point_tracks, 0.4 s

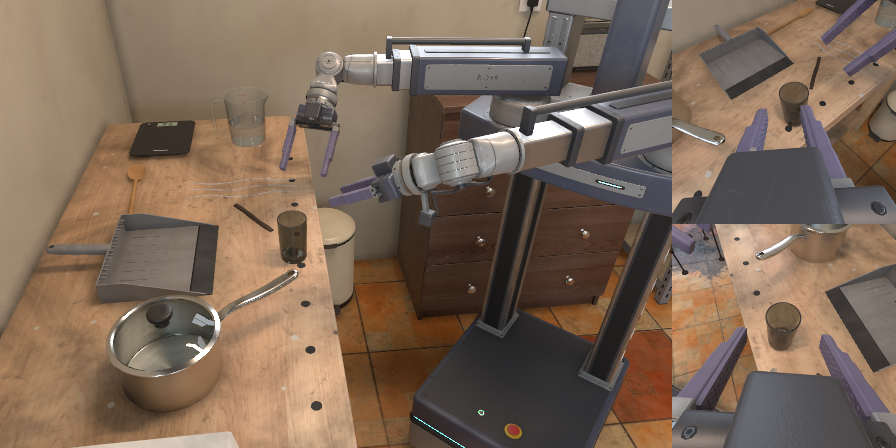R -68 -120 1176, -22 94 -25, -96 -17 23, 80. L 11 -53 1033, -76 19 63, 47 -51 72, 35. Camera 757, 0 -82 -58
0: (316.0, 115.9, 1.206)
1: (325.3, 169.9, 1.164)
2: (280.9, 163.2, 1.188)
10: (393.9, 179.2, 0.958)
11: (347.6, 187.5, 1.053)
12: (333.9, 201.4, 1.013)

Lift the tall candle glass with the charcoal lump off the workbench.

0: (316.7, 135.9, 1.234)
1: (325.8, 189.3, 1.193)
2: (282.3, 182.3, 1.216)
10: (392.2, 202.6, 0.986)
11: (347.3, 208.6, 1.081)
12: (333.9, 223.0, 1.041)
